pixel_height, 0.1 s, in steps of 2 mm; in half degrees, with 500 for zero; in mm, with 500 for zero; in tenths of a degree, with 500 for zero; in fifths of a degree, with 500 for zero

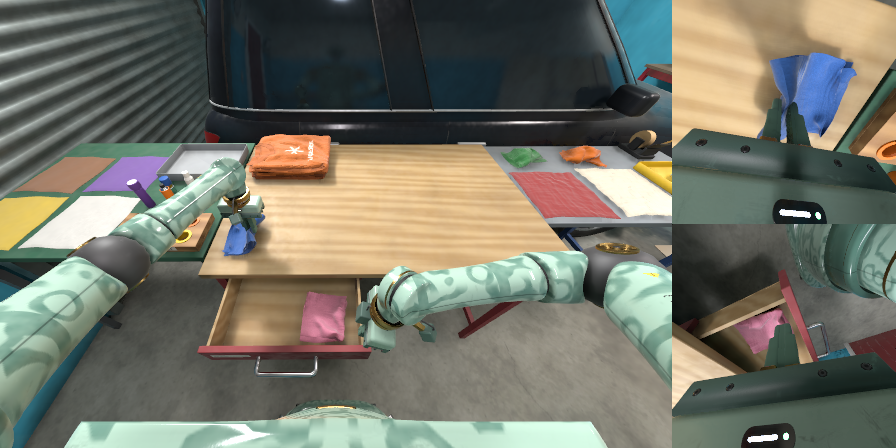R 64 553 155, -24 97 0, -17 -4 -98, 0. L -267 542 456, 0 100 0, -100 0 0, 9. Base. Head 0 49. Camera 1395, 0 75 66, 100 0 0

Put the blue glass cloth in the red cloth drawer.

R363331421 L250227428500500500496 B500500500 E500499
